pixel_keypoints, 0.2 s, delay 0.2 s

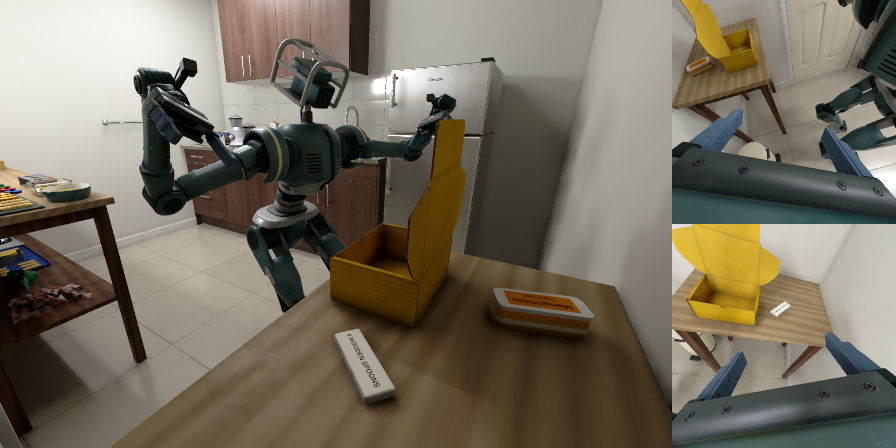R -237 -135 537, 62 70 -35, -38 -12 -92, 110. L 313 -292 1060, -50 78 -38, -55 5 83, 110. Base. Camera 313, 0 -94 -33

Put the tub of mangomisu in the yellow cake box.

R339329500393403500335365500 L599343500573383500602367500 B503430581
